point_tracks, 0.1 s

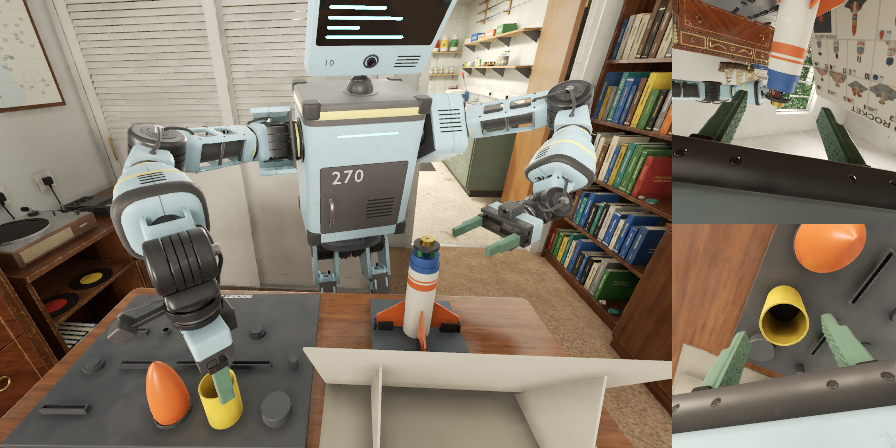R -187 230 473, 2 89 45, -63 -34 69, 78. L 279 32 621, -90 35 -27, 41 40 -82, 76. Base. Camera 521, -2 -89 -45
0: (196.5, 313.2, 0.419)
1: (226.4, 395.2, 0.439)
2: (203.3, 351.9, 0.507)
10: (516.4, 218.5, 0.654)
11: (492.6, 250.1, 0.581)
12: (455.6, 229.0, 0.660)
base: (0.000, 0.000, 0.000)

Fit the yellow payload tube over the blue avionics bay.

0: (197.7, 317.0, 0.422)
1: (227.3, 398.4, 0.442)
2: (204.3, 354.9, 0.511)
10: (516.5, 218.7, 0.654)
11: (492.5, 250.3, 0.581)
12: (455.6, 229.1, 0.660)
